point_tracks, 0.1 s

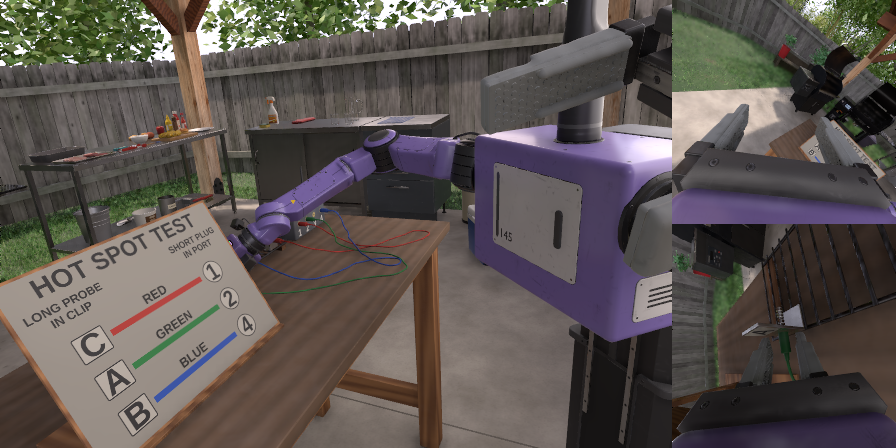R -298 138 1110, -71 71 2, 41 38 83, 34. L 99 -30 195, -94 34 -5, -26 -62 74, 94. Base. Camera 515, -9 -94 -32
0: (245.5, 245.5, 1.108)
1: (202.8, 277.8, 1.088)
2: (217.1, 284.1, 1.133)
10: (825.6, 60.4, 0.201)
11: (500.3, 95.5, 0.238)
12: (682.2, 239.5, 0.153)
base: (0.000, 0.000, 0.000)

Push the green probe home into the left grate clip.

0: (246.6, 245.2, 1.107)
1: (203.7, 277.3, 1.087)
2: (218.0, 283.7, 1.132)
10: (829.7, 60.5, 0.201)
11: (503.1, 95.4, 0.237)
12: (687.1, 240.0, 0.153)
base: (0.000, 0.000, -0.001)
